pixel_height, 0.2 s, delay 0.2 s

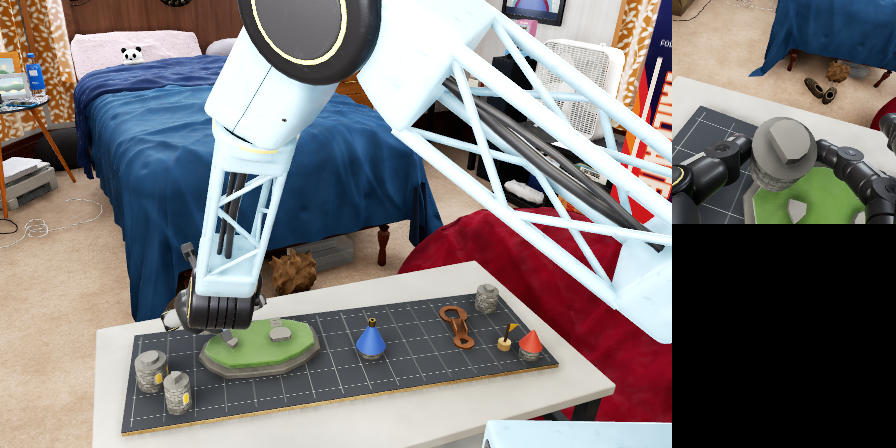R -225 593 838, -28 58 77, 87 -18 45, 54, tips 0 -41 176, 30 95 176, 0 36 178, -30 95 176. Camera 706, 1 45 89, 100 -2 0

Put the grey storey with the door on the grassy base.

R231302116499472500485t500510498i500500500m500486497r500500500
